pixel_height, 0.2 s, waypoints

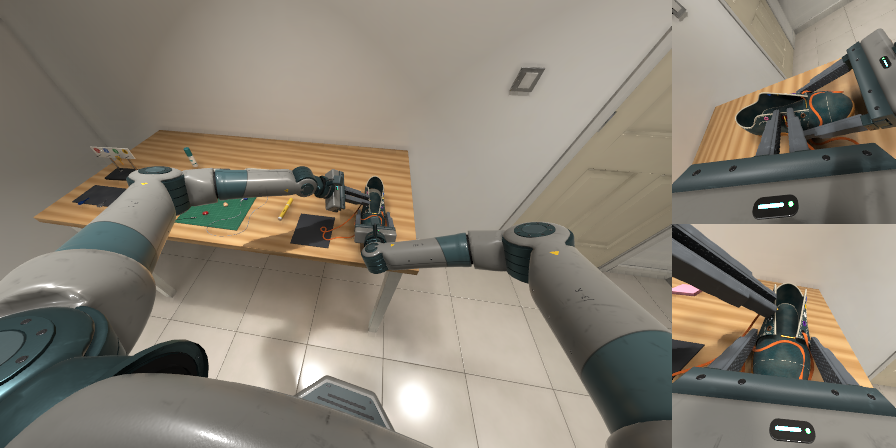R 142 614 588, 11 31 94, 99 0 -12, 97. L 107 554 605, 78 55 29, 3 43 -90, 12. Camera 650, 0 75 66, 100 0 0

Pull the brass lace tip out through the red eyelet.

R372214036500500500492 L363198108497495513500
